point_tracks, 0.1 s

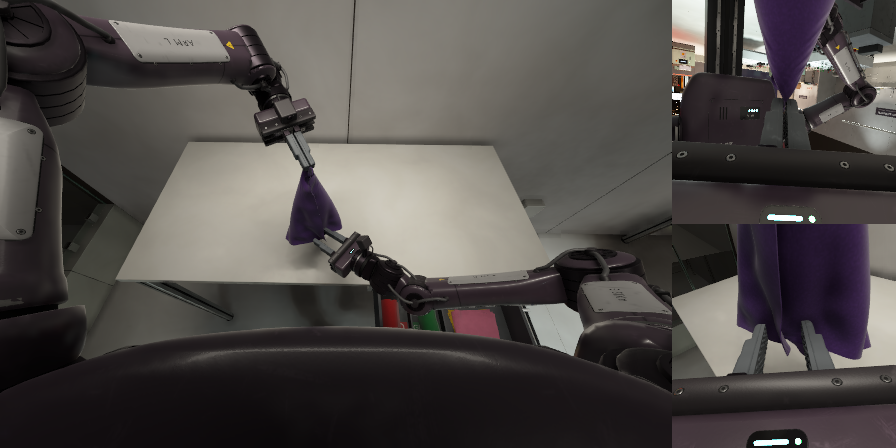R -37 38 649, -75 -43 51, 64 -65 41, 34. L -57 -122 459, 47 88 -10, 86 -43 27, 2. Base. Head 0 58. Camera 1641, 0 -53 -85
0: (356.0, 258.0, 0.589)
1: (315.4, 243.1, 0.638)
2: (328.3, 230.1, 0.660)
10: (279.5, 111.5, 0.472)
11: (311.1, 159.7, 0.462)
12: (301.1, 163.7, 0.456)
base: (0.000, 0.000, 0.000)
head: (0.000, 1.013)

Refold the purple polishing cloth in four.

0: (356.1, 258.0, 0.588)
1: (316.3, 242.2, 0.640)
2: (327.5, 230.9, 0.659)
10: (279.4, 111.6, 0.472)
11: (311.4, 159.6, 0.462)
12: (300.8, 163.8, 0.456)
head: (0.000, 1.012)
